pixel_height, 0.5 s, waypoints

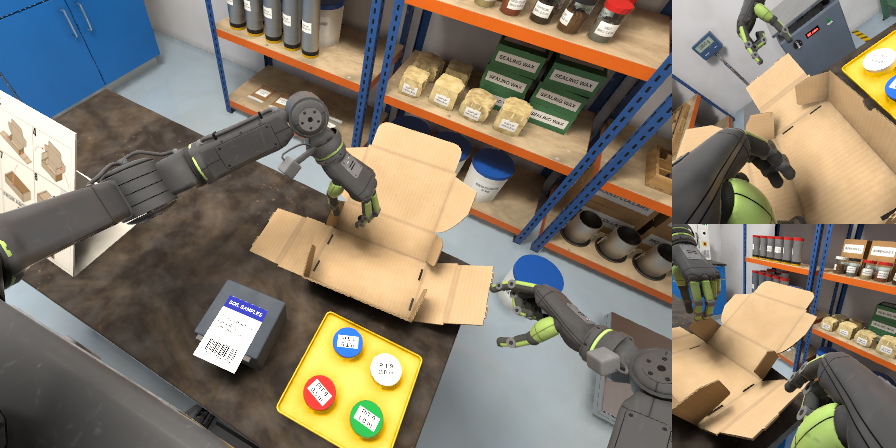R 333 593 253, -54 82 19, 2 -22 97, 52, tips 15 1 125, 15 93 126, 6 44 74, -10 40 66, -21 39 60. L 69 587 450, -1 100 -1, -92 0 38, 35, tips 15 -22 125, 24 -72 126, 6 -72 125, -10 -40 66, -21 -39 60. Base. Camera 702, 6 81 59, 100 -7 0

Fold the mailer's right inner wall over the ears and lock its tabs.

R503328108492526524501t500499500i500501500m500500500r500501500l500500500 L334197105497500501496t500498499i500502500m500502500r500501499l500501500 B500500500
